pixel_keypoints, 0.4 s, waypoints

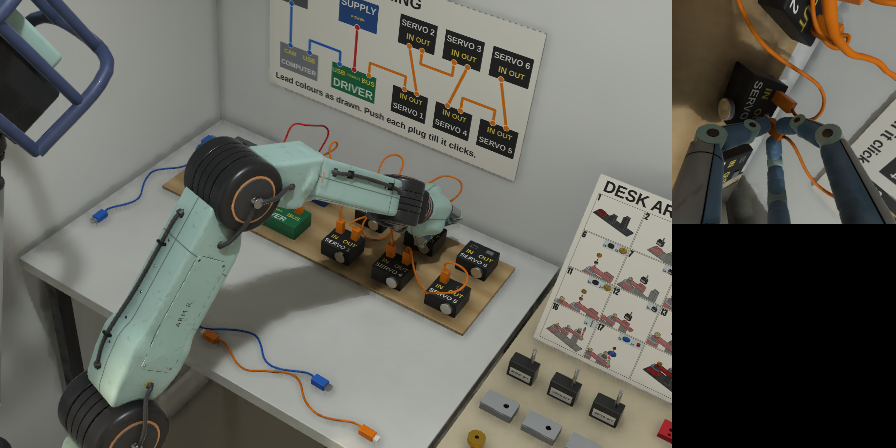R 192 -15 1719, 36 9 93, 41 -91 -7, 19, tips 0 -26 144, 11 -8 142, -12 -7 141. Base. Camera 1152, 5 -77 -64

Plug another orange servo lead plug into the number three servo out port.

R583480503596507503606473502t500501500i470498480m529499482 B500500500
